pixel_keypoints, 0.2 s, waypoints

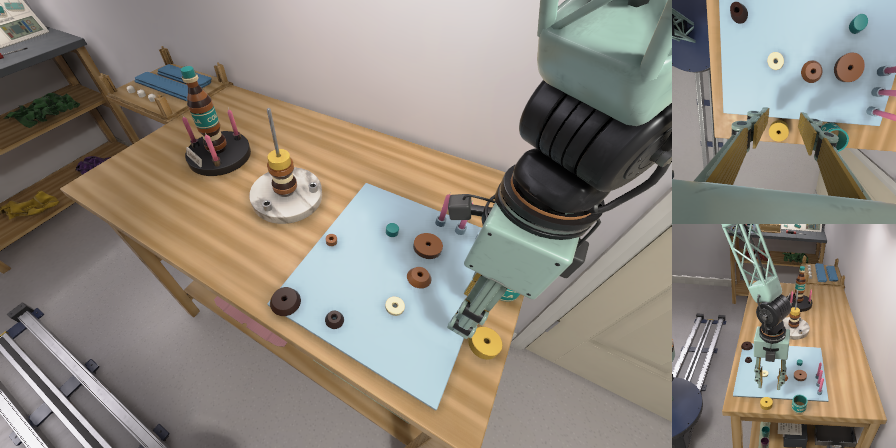R 215 132 515, 2 63 77, 57 -64 51, 60. Camera 567, -3 -64 -76

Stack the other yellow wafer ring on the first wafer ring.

R686590473646680473661618478
